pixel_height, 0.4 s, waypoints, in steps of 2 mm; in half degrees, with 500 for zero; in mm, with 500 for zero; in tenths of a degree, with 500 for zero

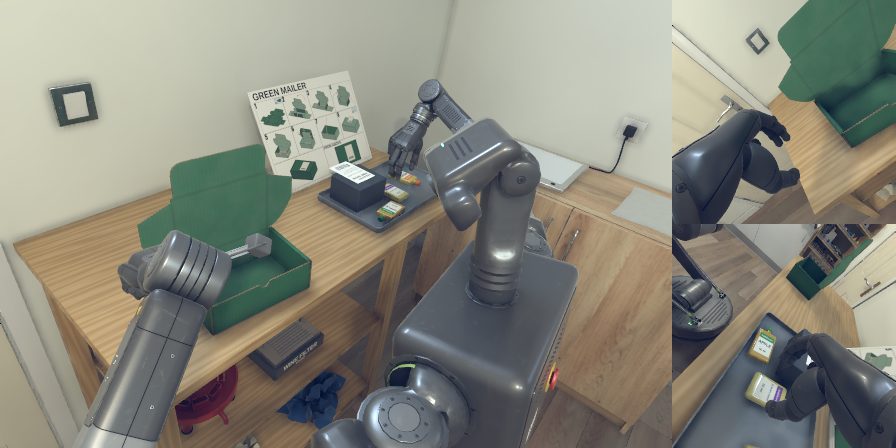R 251 573 1140, 0 100 0, -67 0 -74, 63, tips 15 8 124, 23 86 125, 6 86 125, -10 41 67, -21 39 60. L -206 489 481, -14 98 16, 61 21 -76, 42, tips 15 -19 125, 23 -75 125, 6 -75 125, -10 -40 66, -22 -39 60. Base. Camera 1531, 5 56 82, 100 -9 0

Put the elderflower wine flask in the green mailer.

R398192439500499499499t500500500i500499500m500500500r500500500l500500500 L166299521500500500500t500499500m500500500r500500500l500500500 B500500500
